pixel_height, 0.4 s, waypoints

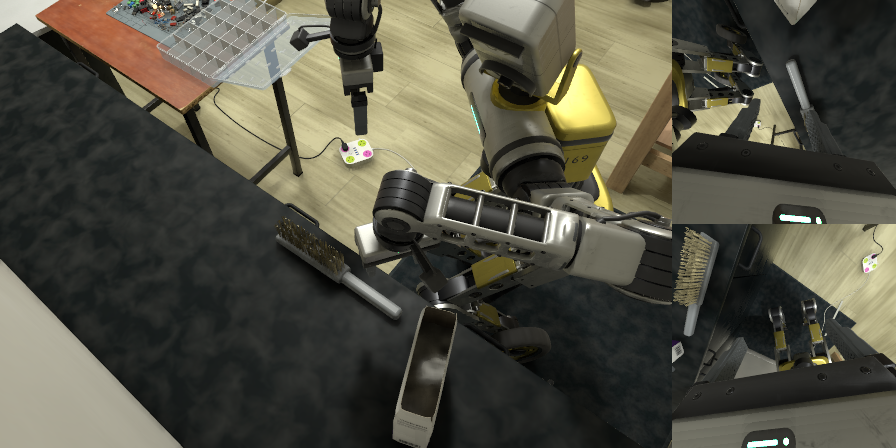R -17 672 674, 0 100 0, -9 0 100, 110. L 31 729 387, -3 99 14, -97 1 -26, 64. Camera 878, -7 84 53, 100 8 0

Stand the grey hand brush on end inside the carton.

R356102206 L381269125504444503500
